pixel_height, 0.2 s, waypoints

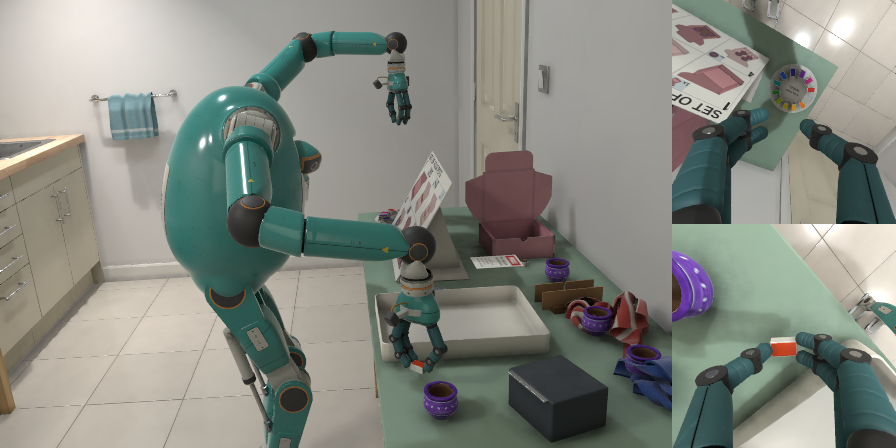R 118 620 1057, 0 100 0, -72 0 70, 25, tips 0 -21 145, 12 21 146, -12 21 146. L 181 301 2031, 0 100 0, -39 0 92, 34, tips 0 26 145, 12 -25 147, -12 -25 147. Base. Camera 660, -2 30 95, 100 7 0

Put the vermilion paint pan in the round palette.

R418360040500500500485t500511496i500491497m500491497 L397118359500500500501t500500500i500499500m500500500 B500500500
